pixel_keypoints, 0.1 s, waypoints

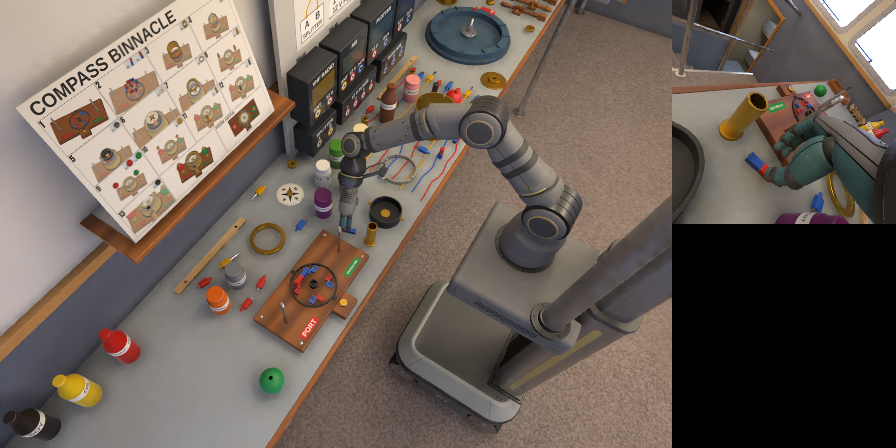R 32 -7 1209, -1 53 85, -28 81 -51, 24, tips 13 21 105, 20 57 106, 5 58 106. Base. Camera 1069, 1 -53 -85

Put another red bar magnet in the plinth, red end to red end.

R513458505513485506509509502t500500500i500500499m500499500 B499499500
